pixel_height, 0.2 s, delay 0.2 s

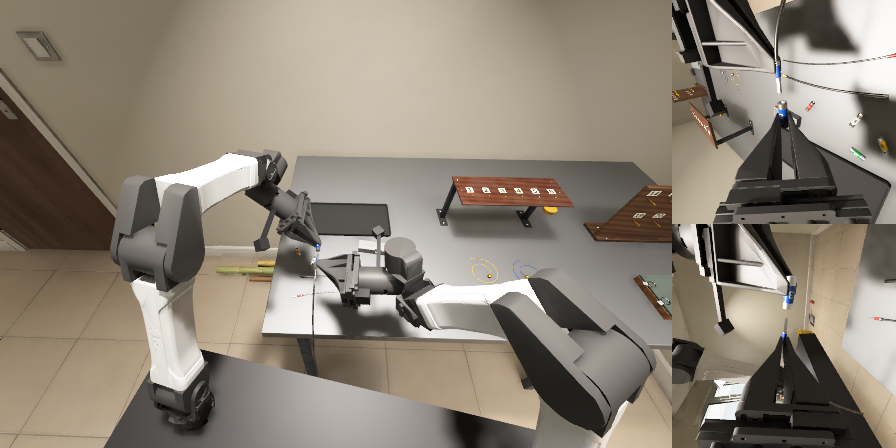R -33 534 351, -98 15 11, 14 99 -9, 4. L -48 534 408, 71 69 -10, -70 71 -4, 9. Camera 704, 0 75 66, 100 0 0

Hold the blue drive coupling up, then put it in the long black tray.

R321261168500499499498 L315242169500500500497
